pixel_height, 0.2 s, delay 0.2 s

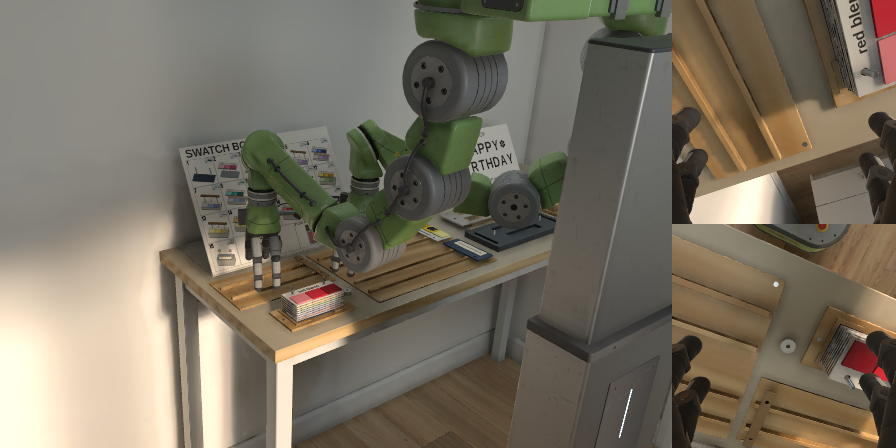R 77 620 1298, -1 100 0, -49 -1 -87, 125, tips 19 -70 147, 18 71 147, -18 70 146, -18 -70 147. L -128 638 1260, 0 100 -1, 25 -1 -97, 126, tips 18 72 146, 18 -72 147, -18 -71 147, -18 72 147. Base. Camera 711, 2 39 92, 100 -4 0

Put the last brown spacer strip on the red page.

R394247083501462499499t500500500i500500500m500500500r500500500 L288256061501472500500t500500500i500500500m500500500r500500500 B500500500
